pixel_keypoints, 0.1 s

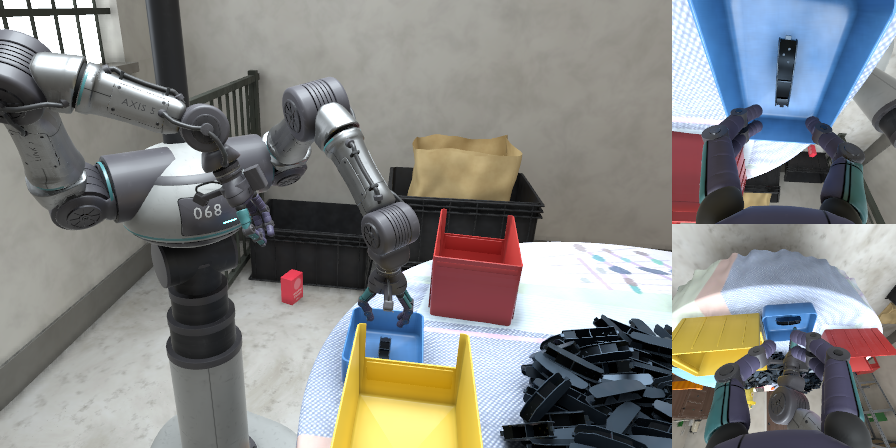R -105 17 731, 40 84 37, 10 -45 89, 11, tips 0 -12 95, 8 11 96, -8 11 96. L 78 146 799, 2 82 57, -99 -7 14, 35, tips 0 24 96, 8 -23 97, -8 -23 97. Camera 527, 1 -92 -40

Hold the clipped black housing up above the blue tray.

R387406500424524497429507503t500498501i500502501m500502501 L551549500530635501568640500t500501500i500500500m500500500
